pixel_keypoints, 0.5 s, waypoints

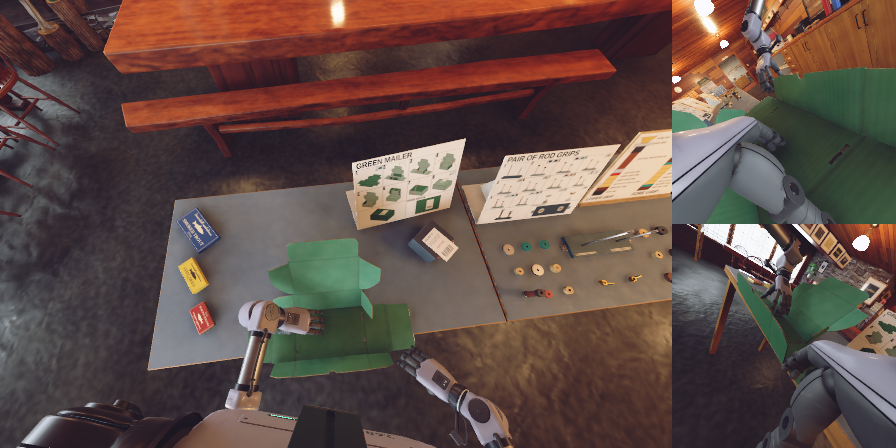R 256 489 739, -17 35 92, -72 -68 12, 90, tips 15 -6 124, 25 100 126, 5 99 125, -15 99 122, -39 97 106. L -112 370 805, 13 44 89, -98 -7 17, 96, tips 43 36 107, 26 -105 125, 5 -108 125, -16 -106 122, -40 -102 103. Base. Head 8 68. Camera 1693, 0 -37 -93

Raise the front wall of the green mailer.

R583749497579750495554715501t500501500i500499500r500499500l500500500 L459651507453649504484656508t502490508i500499500m500512503r500500500l500499500 B500500500 E499500
